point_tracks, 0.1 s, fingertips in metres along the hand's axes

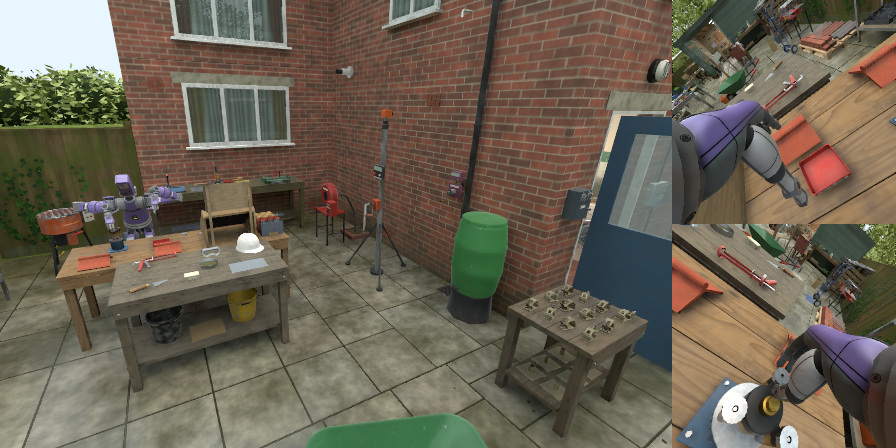R -2099 56 3081, -1 94 34, 49 30 -82, 28, tips 15 25 124, 24 68 125, 6 69 125, -10 40 64. L -1789 -125 3239, -1 94 34, -41 -31 86, 72, tips 15 12 123, 15 -106 124, 6 -44 74, -10 -40 66. Base. Camera 2097, 1 -94 -34
0: (109.2, 216.9, 3.040)
1: (112.2, 228.2, 3.101)
2: (111.9, 229.8, 3.062)
3 thumb: (0.015, 0.025, 0.124)
4 index: (0.024, 0.068, 0.125)
5 middle: (0.006, 0.069, 0.125)
6 ring: (-0.010, 0.040, 0.064)
10: (152.0, 198.6, 3.198)
11: (154.5, 209.0, 3.278)
12: (153.9, 211.6, 3.199)
13 thumb: (0.015, 0.012, 0.123)
14 index: (0.015, -0.106, 0.124)
15 middle: (0.006, -0.044, 0.074)
16 ring: (-0.010, -0.040, 0.066)
base: (0.000, 0.000, 0.000)

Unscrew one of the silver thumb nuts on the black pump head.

0: (109.3, 217.0, 3.040)
1: (113.7, 228.1, 3.104)
2: (110.6, 230.0, 3.059)
5 middle: (0.006, 0.068, 0.125)
6 ring: (-0.010, 0.040, 0.066)
10: (152.1, 198.6, 3.198)
11: (154.5, 209.0, 3.278)
12: (154.0, 211.7, 3.199)
14 index: (0.016, -0.106, 0.124)
